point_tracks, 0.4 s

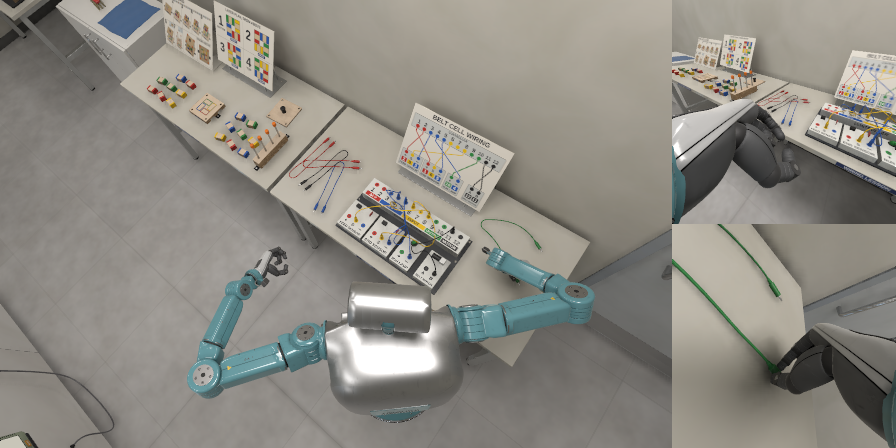R 702 209 1506, 19 64 74, 96 -29 0, 0, tips 15 37 124, 16 59 125, 7 44 66. L -176 140 1418, 78 12 62, 19 89 -41, 9, tips 18 -30 106, 18 -64 107, 6 -44 74. Base. Camera 2387, -13 -39 -91
0: (520.7, 259.1, 1.417)
1: (513.3, 277.6, 1.506)
2: (518.2, 276.1, 1.506)
3: (0.015, 0.037, 0.124)
4: (0.016, 0.059, 0.125)
5: (0.007, 0.044, 0.066)
10: (257.4, 259.3, 1.344)
11: (287.5, 265.0, 1.412)
12: (286.4, 257.6, 1.424)
13: (0.018, -0.030, 0.106)
14: (0.018, -0.064, 0.107)
15: (0.006, -0.044, 0.074)
base: (0.000, 0.000, 0.000)

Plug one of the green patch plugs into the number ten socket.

0: (518.6, 262.0, 1.421)
1: (510.9, 280.3, 1.510)
2: (515.9, 279.0, 1.510)
3: (0.015, 0.040, 0.123)
4: (0.016, 0.055, 0.124)
10: (257.4, 259.2, 1.344)
11: (287.5, 265.0, 1.412)
12: (286.4, 257.6, 1.424)
15: (0.006, -0.044, 0.075)
